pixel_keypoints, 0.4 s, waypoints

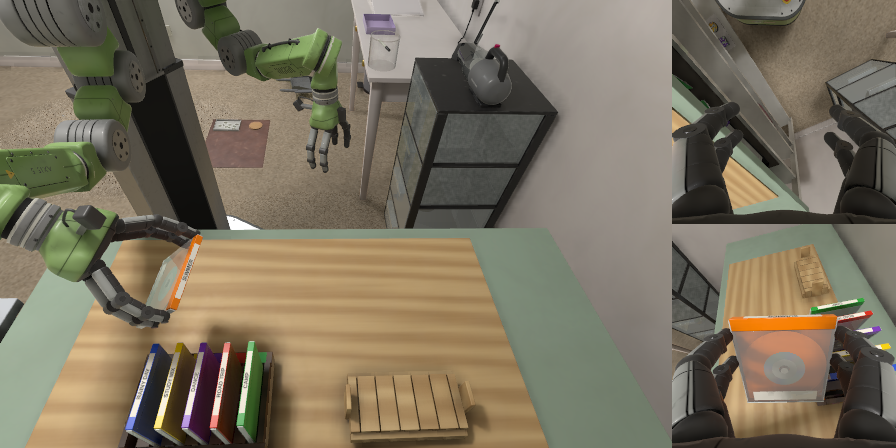R -238 73 500, 72 44 53, -8 82 -57, 112, tips 18 -64 148, 18 63 147, -18 63 147, -18 -64 147. L -15 -187 917, 6 70 72, 47 -65 60, 100, tips 18 59 147, 18 -58 147, -18 -59 147, -18 59 147. Base. Camera 662, 4 -67 -75

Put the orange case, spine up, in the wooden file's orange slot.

R180603496302570428267695430t500511502i500484502m500483502r500519503 L490330500505375502481413497t500500500i500500500m500500500r500500500 B500500500
